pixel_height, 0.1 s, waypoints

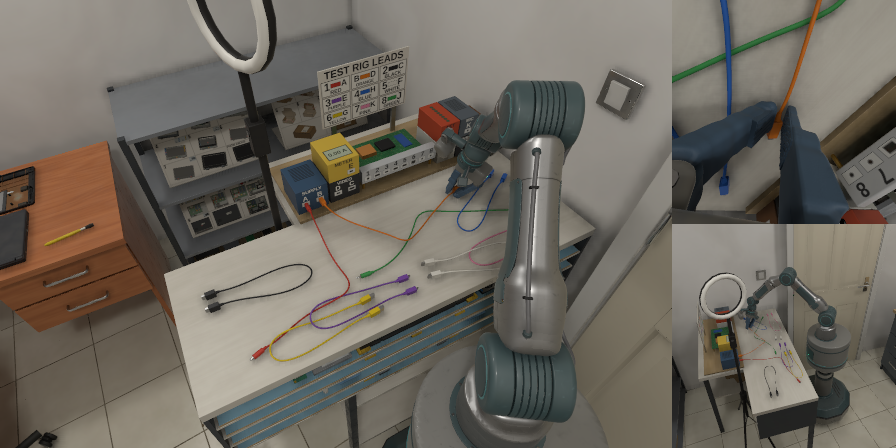R 294 860 924, -17 95 25, -74 -29 61, 11. Base. Camera 873, -4 73 68, 100 6 0

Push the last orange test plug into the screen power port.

R453181042499500498495 B500500500
